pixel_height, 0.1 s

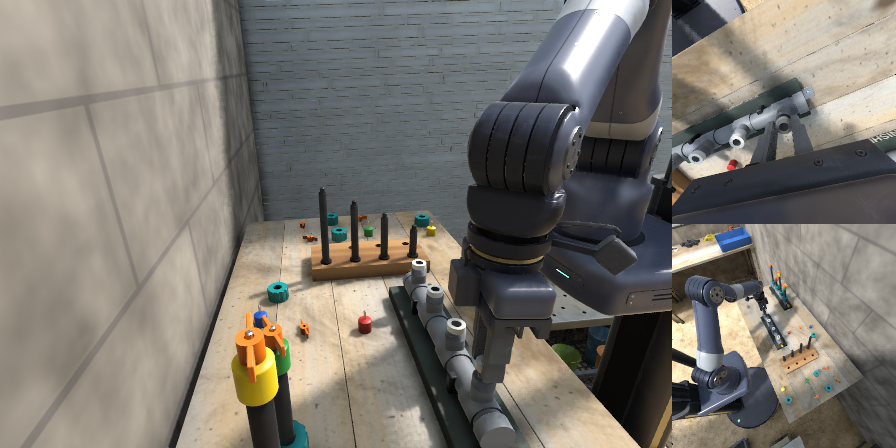R 149 292 307, 0 100 0, -4 0 -100, 22. Base. Camera 401, -1 39 92, 100 4 0

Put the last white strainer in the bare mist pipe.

R485365099500500500495 B500500500
